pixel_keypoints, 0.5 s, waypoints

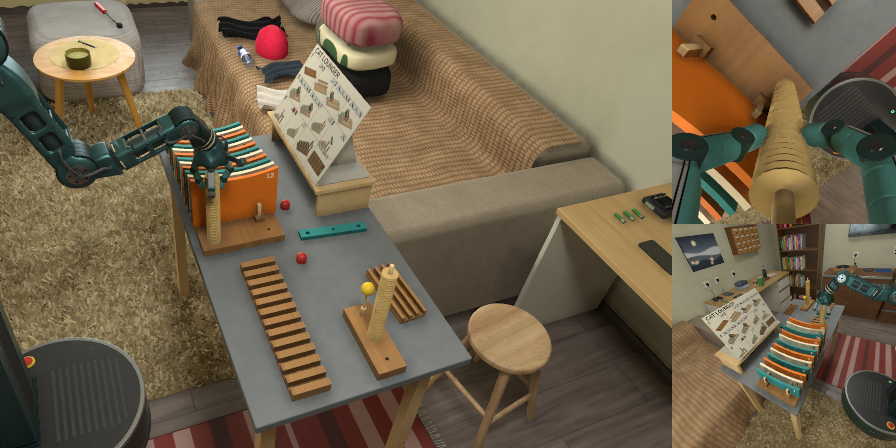R -340 -100 1608, -11 73 67, -78 36 -52, 32, tips 0 -25 151, 22 13 151, -20 12 151. Base. Camera 2014, 11 -74 -66

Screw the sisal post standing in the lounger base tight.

R375391499383437503369452495t500497500i503502500m498502500 B500500500
